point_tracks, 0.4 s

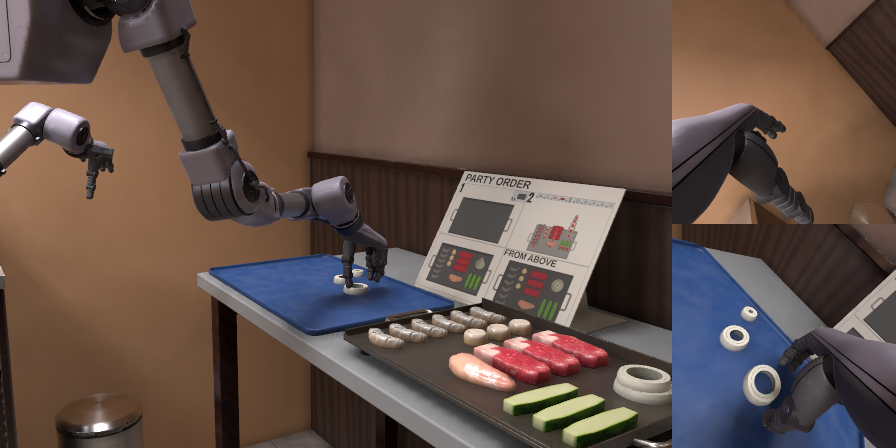R 57 122 1466, 0 99 17, 69 -12 71, 65, tips 15 7 124, 24 87 126, 5 87 125, -11 40 66, -27 37 60. L -572 -105 1586, -15 79 60, -5 60 -80, 96, tips 15 12 123, 26 -105 124, 5 -106 125, -16 -106 122, -40 -102 103. Base. Camera 1261, 0 -98 -17
0: (361.3, 224.5, 1.446)
1: (347.9, 281.1, 1.436)
2: (373.2, 274.2, 1.496)
3: (0.015, 0.007, 0.124)
4: (0.024, 0.087, 0.126)
5: (0.005, 0.087, 0.125)
6: (-0.011, 0.040, 0.066)
7: (-0.027, 0.037, 0.060)
10: (93.8, 136.4, 1.514)
11: (89.1, 193.0, 1.540)
12: (105.4, 166.6, 1.632)
13: (0.015, 0.012, 0.123)
14: (0.026, -0.105, 0.124)
15: (0.005, -0.106, 0.125)
16: (-0.016, -0.106, 0.122)
17: (-0.040, -0.102, 0.103)
base: (0.000, 0.000, 0.000)

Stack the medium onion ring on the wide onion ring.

0: (360.1, 225.0, 1.449)
1: (346.6, 281.4, 1.440)
2: (372.0, 274.6, 1.500)
4: (0.024, 0.086, 0.126)
7: (-0.027, 0.038, 0.059)
